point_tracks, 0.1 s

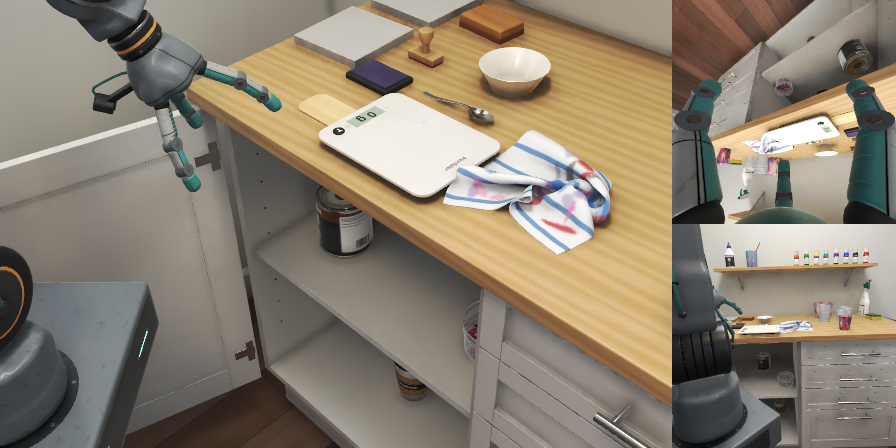R -151 -116 1024, 50 63 59, 33 -78 54, 142, tips 0 -82 147, 71 41 147, -71 41 147. Camera 1042, -5 -77 -64
0: (158.2, 63.0, 0.952)
1: (190.7, 179.7, 0.980)
2: (242.2, 89.5, 1.067)
3: (0.000, -0.082, 0.147)
4: (0.071, 0.041, 0.147)
5: (-0.071, 0.041, 0.147)

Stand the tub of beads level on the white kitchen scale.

0: (163.5, 87.1, 0.973)
1: (195.2, 200.7, 1.001)
2: (245.3, 110.5, 1.088)
